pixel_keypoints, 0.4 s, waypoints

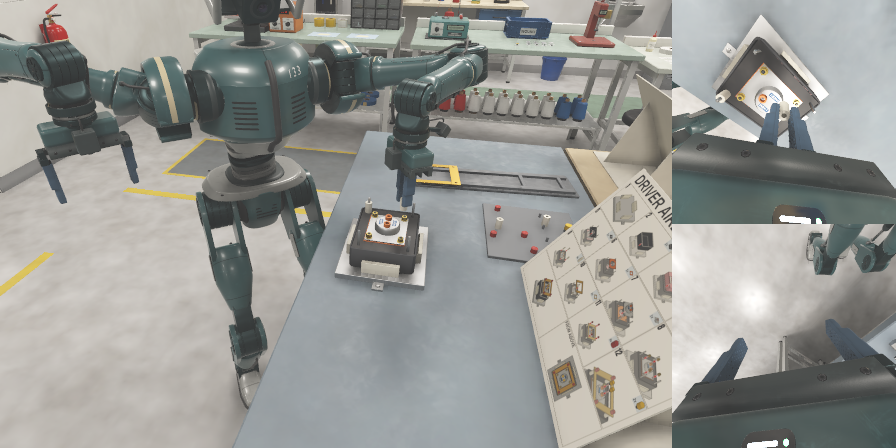R -426 -70 761, -1 83 56, 79 -34 52, 110. L 142 -54 884, 0 84 55, 33 52 -79, 14. Base. Camera 604, 1 -83 -56

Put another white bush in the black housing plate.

R242345500223457500301426500 L531385462530472471526464459 B500500500
